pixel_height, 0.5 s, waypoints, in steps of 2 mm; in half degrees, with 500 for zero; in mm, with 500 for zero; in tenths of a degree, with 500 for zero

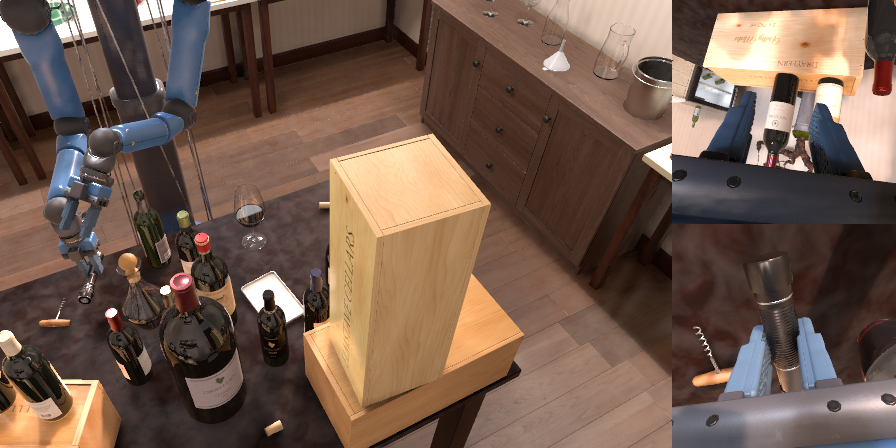R -703 1325 1066, 15 98 -12, 99 -14 9, 27. L -632 1040 966, -32 65 -70, 92 4 -38, 50. Base. Camera 2188, 1 73 69, 100 -1 0

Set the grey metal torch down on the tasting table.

R098279402500501515473 L075228574500500500500 B500500500
